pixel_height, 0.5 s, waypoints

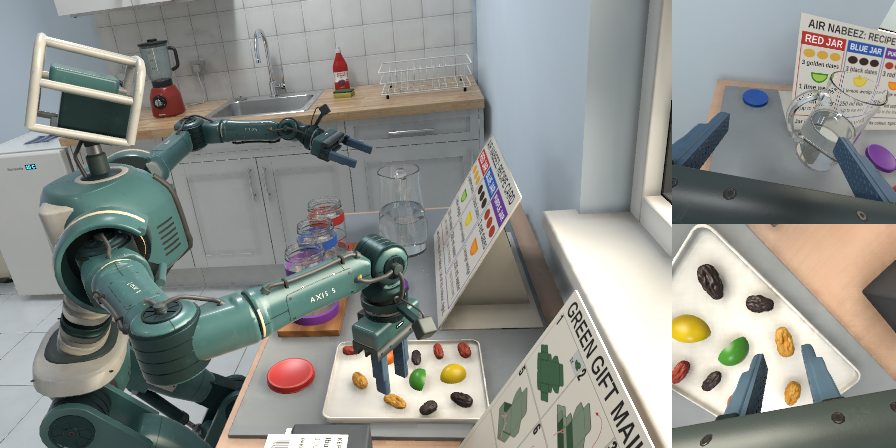R 18 570 700, 0 100 0, -66 0 -75, 37. L 12 420 1423, 86 36 -37, -39 0 -92, 110. Base. Camera 637, -5 39 92, 99 12 0

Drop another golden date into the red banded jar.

R393396028 L359155216 B500500500
